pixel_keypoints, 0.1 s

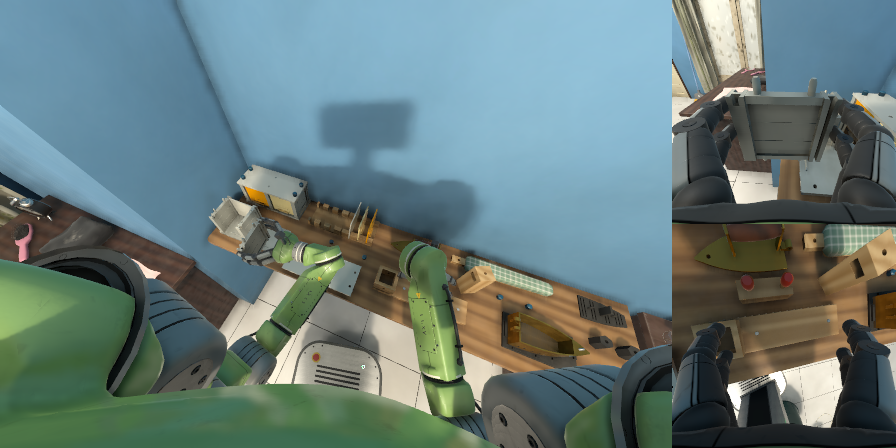R 275 169 689, 37 35 86, 84 28 -47, 126, tips 18 -74 147, 18 74 147, -18 74 147, -18 -74 147. L -255 48 704, -93 -21 29, 34 -79 51, 110, tips 19 63 147, 18 -63 147, -18 -63 147, -18 63 147. Base. Camera 1651, 0 -55 -84

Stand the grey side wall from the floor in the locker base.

R587571498565567499613595498i500500500m500500500 L452535499428500494408545504t500482501i500534501m500532502r500468501 B517474510
